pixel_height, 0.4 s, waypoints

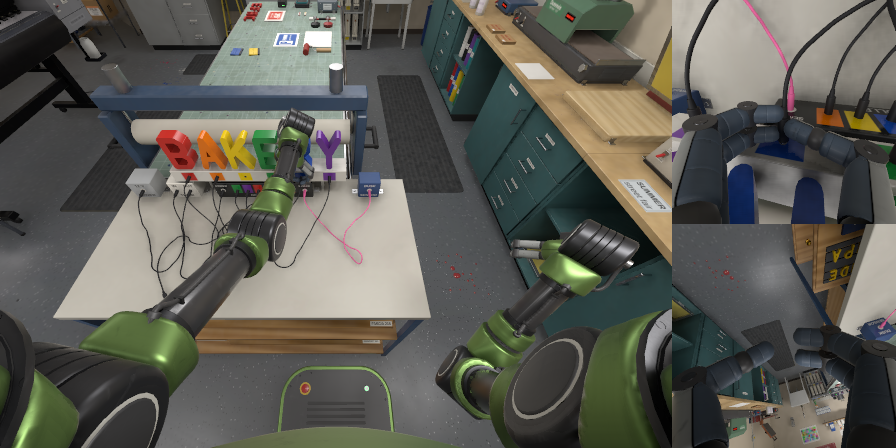R 485 585 318, -12 86 49, -98 -19 11, 18, tips 0 -18 130, 12 17 130, -12 17 130. L -123 656 636, 22 98 2, -97 22 8, 1, tips 0 9 125, 12 -9 130, -12 -10 131. Base. Head 0 55. Camera 760, 0 82 57, 100 0 0

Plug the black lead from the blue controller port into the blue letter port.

R521251175500500500501t500500500i500501500m500501500 L300180107501500500499t500484488i500515490m500518488
